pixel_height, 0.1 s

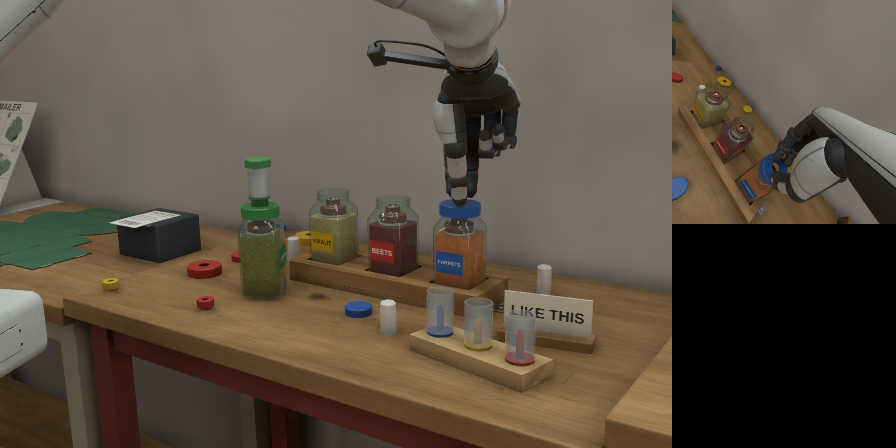R 172 217 1087, 3 100 8, 23 -9 97, 17, tips 21 44 176, 33 82 178, 9 83 178, -14 57 94, -31 55 85. Base. Camera 393, -1 24 97, 100 3 0

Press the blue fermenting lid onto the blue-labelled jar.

R460185176500500500492t500504500i500494500m500495500r500500500l500500500 B500500500
